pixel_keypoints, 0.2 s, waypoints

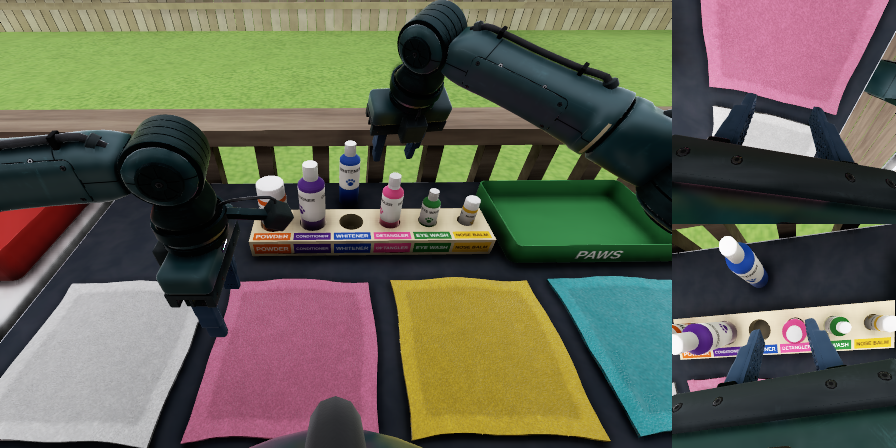R 99 -125 563, -5 42 91, 99 -10 10, 47. L -142 101 415, 0 74 67, 0 67 -74, 60. Base. Head 0 42. Camera 482, 0 -74 -67

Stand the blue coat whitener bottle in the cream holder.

R562305532527382529562377531 L362516501 B500500500 E499501
